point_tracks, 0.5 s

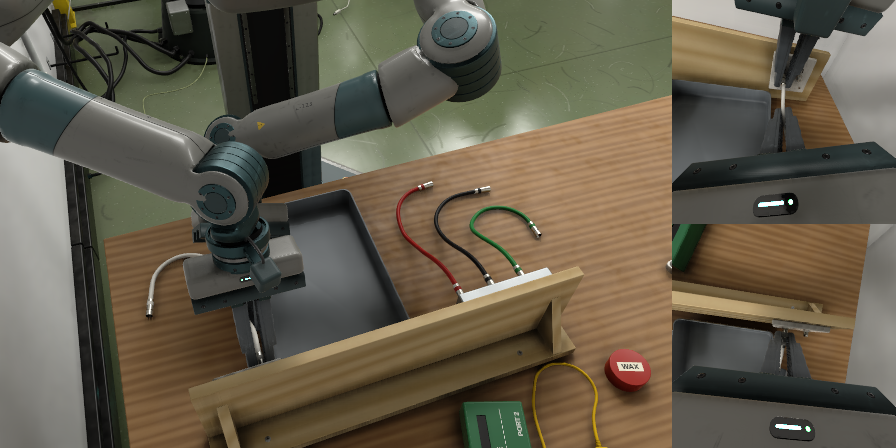R -95 175 753, 6 84 54, -95 22 -24, 11. L -120 137 815, 10 98 -16, -89 2 -46, 6. Base. Camera 1578, 0 -63 -77
0: (246.7, 286.9, 0.689)
1: (271.9, 357.2, 0.757)
2: (248.4, 363.8, 0.750)
10: (241.1, 236.8, 0.835)
11: (238.7, 323.5, 0.809)
12: (257.0, 321.7, 0.821)
base: (0.000, 0.000, 0.000)

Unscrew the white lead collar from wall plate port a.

0: (319.5, 286.6, 0.742)
1: (269.5, 361.4, 0.765)
2: (255.4, 357.6, 0.745)
10: (241.4, 237.0, 0.834)
11: (241.5, 323.6, 0.810)
12: (255.4, 322.1, 0.819)
